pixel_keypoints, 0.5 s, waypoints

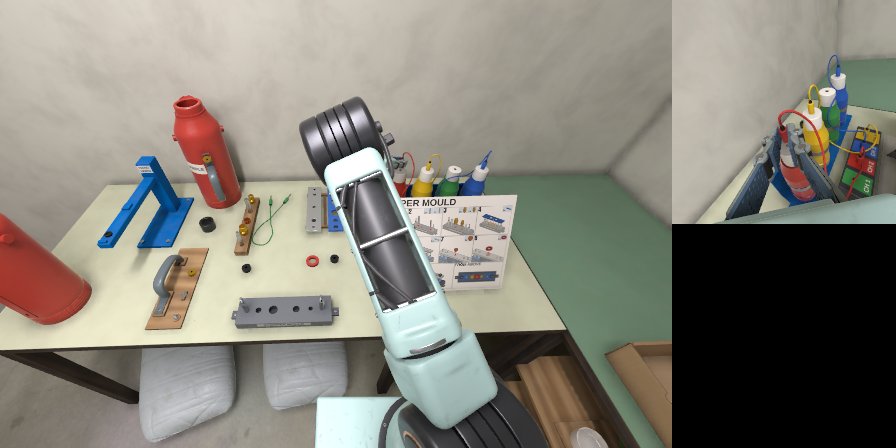R 211 -206 919, 64 -19 75, 71 52 -48, 13. Base. Head 0 47. Camera 783, 0 -68 -73

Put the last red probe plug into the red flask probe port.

R543415517559412512563415519 B500500500 E497500
